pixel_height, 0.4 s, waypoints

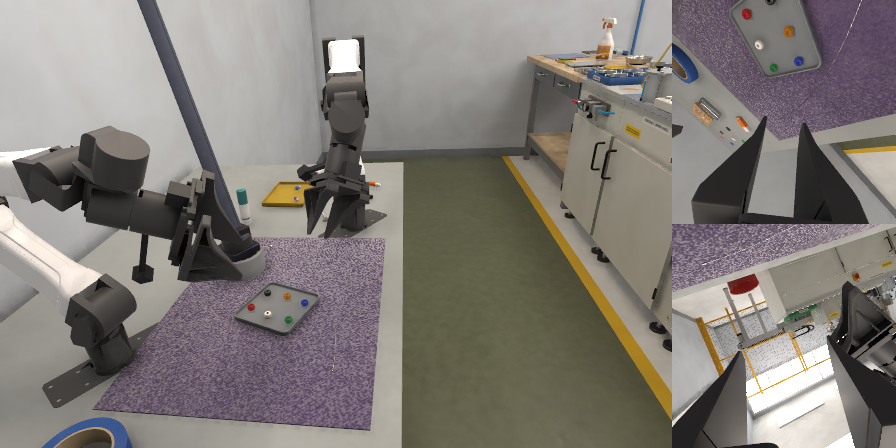R -172 314 547, 86 44 24, -16 -22 96, 75. L -56 351 689, -25 80 -54, 85 45 28, 31. Camera 487, -3 44 90, 100 7 0

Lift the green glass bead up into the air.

R233256173 L303245118476554467491
